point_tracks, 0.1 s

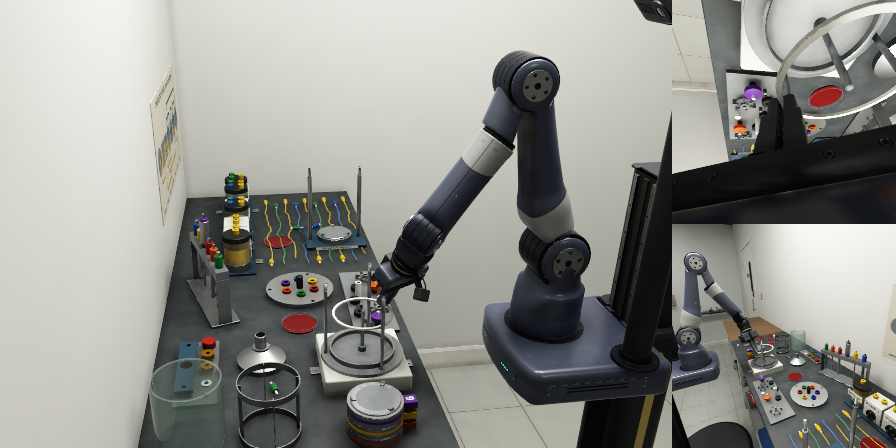R 105 164 1423, -29 65 70, -80 23 -55, 4. Base. Camera 1713, 0 -92 -39
0: (403.5, 265.1, 1.339)
1: (387.4, 297.0, 1.429)
2: (379.2, 300.2, 1.416)
base: (0.000, 0.000, 0.000)

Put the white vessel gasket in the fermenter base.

0: (402.9, 285.5, 1.357)
1: (386.9, 315.9, 1.447)
2: (378.8, 319.2, 1.434)
